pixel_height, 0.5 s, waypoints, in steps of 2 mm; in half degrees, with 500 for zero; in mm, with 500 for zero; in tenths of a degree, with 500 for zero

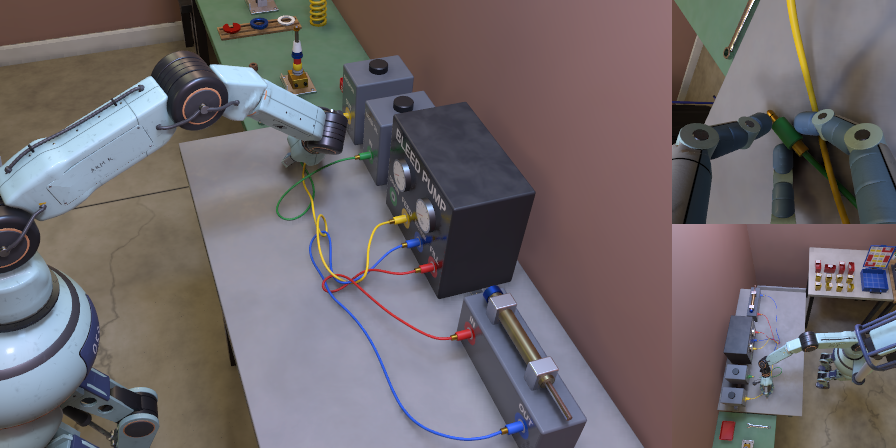R -75 1062 1333, -28 70 65, 26 71 -65, 23, tips 0 -20 147, 17 8 146, -17 9 147. Base. Camera 1931, 1 70 72, 100 -1 0

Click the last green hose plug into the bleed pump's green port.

R296150433500500501477t500503500i473491491m518491495 B500500500
